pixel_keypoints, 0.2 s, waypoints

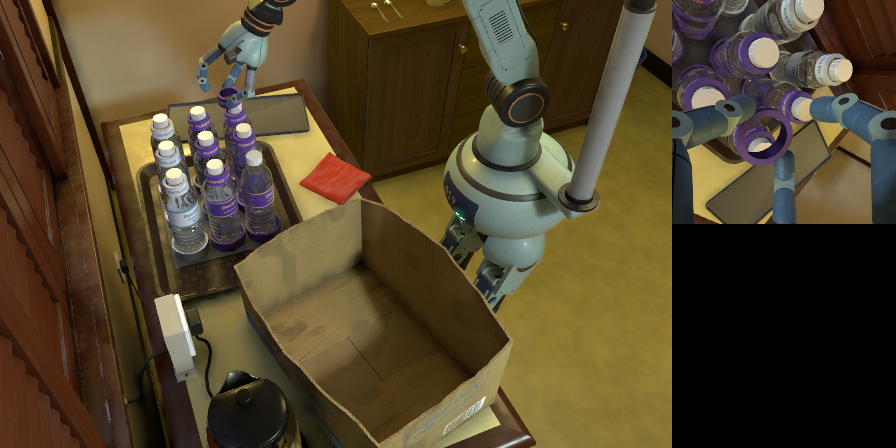R -229 -267 1244, -51 67 54, -62 -72 30, 49, tips 0 -33 146, 26 15 146, -29 17 146. Base. Camera 1021, 0 -69 -73

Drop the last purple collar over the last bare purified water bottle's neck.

R426245481410337480390307478t500502500i500500500m502498499 B500500500
